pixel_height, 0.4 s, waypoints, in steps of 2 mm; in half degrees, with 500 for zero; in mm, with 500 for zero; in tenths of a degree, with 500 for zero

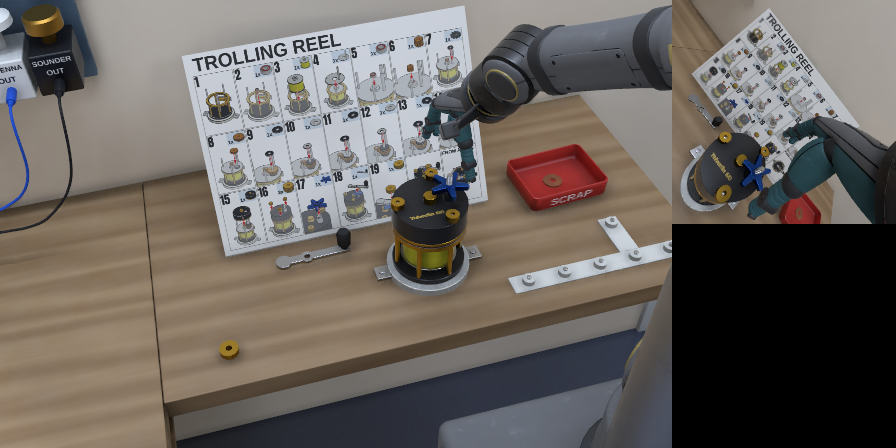R 111 630 757, 0 100 0, -40 0 92, 81, tips 13 -11 103, 20 89 104, 5 89 105. Base. Camera 1658, -4 70 71, 100 6 0

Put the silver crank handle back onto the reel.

R439151513500509500496t500508501i500492501m500491500 B500500500
